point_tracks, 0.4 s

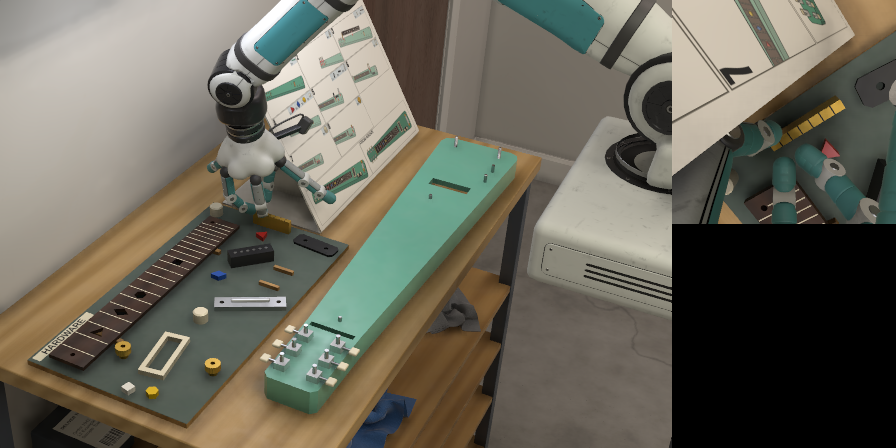R -124 -36 1753, 10 71 69, -44 66 -61, 17, tips 0 -16 147, 112 -36 130, 10 14 146, -10 14 147, -112 -36 130. Base. Camera 976, 4 -84 -54
0: (248.3, 145.3, 1.670)
1: (265.0, 193.9, 1.764)
2: (254.0, 208.5, 1.742)
3: (0.000, -0.016, 0.147)
4: (0.112, -0.036, 0.130)
5: (0.010, 0.014, 0.146)
6: (-0.010, 0.014, 0.147)
7: (-0.112, -0.036, 0.130)
base: (0.000, 0.000, 0.000)

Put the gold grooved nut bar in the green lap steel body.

0: (248.5, 149.3, 1.674)
1: (265.1, 197.5, 1.769)
2: (254.2, 212.1, 1.746)
3: (0.000, -0.017, 0.147)
4: (0.114, -0.037, 0.128)
6: (-0.010, 0.013, 0.147)
7: (-0.113, -0.036, 0.129)
